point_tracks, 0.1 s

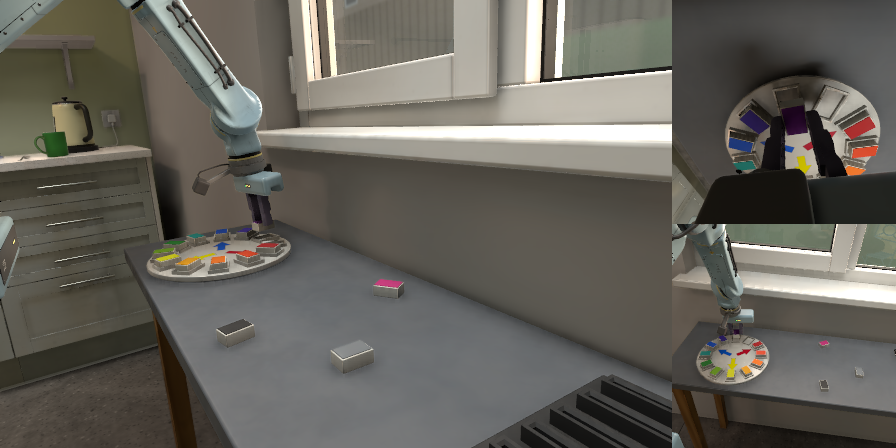R -148 -14 879, 16 94 31, 67 13 -73, 23. Camera 245, -7 -97 -24
0: (243.7, 154.0, 0.842)
1: (251.3, 214.5, 0.895)
2: (263.8, 217.2, 0.864)

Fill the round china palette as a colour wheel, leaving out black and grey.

0: (244.5, 154.5, 0.847)
1: (252.6, 214.7, 0.899)
2: (263.9, 217.2, 0.871)
